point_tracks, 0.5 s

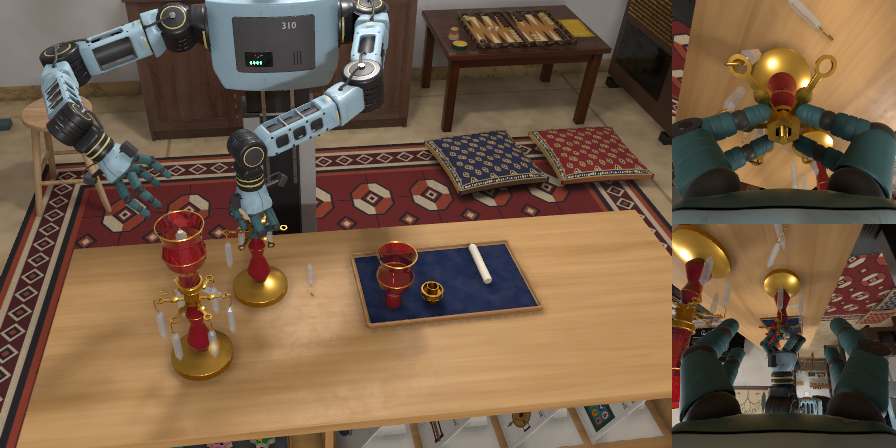R -390 -68 1426, 64 60 48, -2 -62 79, 95, tips 19 -55 132, 19 56 131, -19 56 132, -19 -56 131. L -181 22 1490, 1 79 61, 62 47 -62, 21, tips 19 18 109, 19 -19 109, -19 -19 109, -19 18 108. Base. Camera 1118, 1 -78 -62
0: (109.6, 155.7, 1.368)
1: (149.0, 207.5, 1.381)
2: (159.5, 176.6, 1.471)
3: (0.019, -0.055, 0.132)
4: (0.019, 0.056, 0.131)
5: (-0.019, 0.056, 0.132)
6: (-0.019, -0.056, 0.131)
10: (250.3, 188.8, 1.417)
11: (260.0, 237.0, 1.478)
12: (250.0, 228.2, 1.503)
13: (0.019, 0.018, 0.109)
14: (0.019, -0.019, 0.109)
15: (-0.019, -0.019, 0.109)
16: (-0.019, 0.018, 0.108)
base: (0.000, 0.000, 0.000)

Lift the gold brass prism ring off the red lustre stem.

0: (109.6, 155.6, 1.368)
1: (151.0, 201.3, 1.398)
2: (157.6, 182.0, 1.454)
3: (0.019, -0.031, 0.115)
4: (0.019, 0.032, 0.115)
5: (-0.019, 0.033, 0.116)
6: (-0.019, -0.032, 0.115)
10: (247.9, 171.2, 1.390)
11: (256.9, 219.6, 1.454)
12: (250.3, 214.0, 1.471)
13: (0.019, 0.009, 0.103)
14: (0.019, -0.006, 0.100)
15: (-0.019, -0.007, 0.101)
16: (-0.019, 0.006, 0.101)
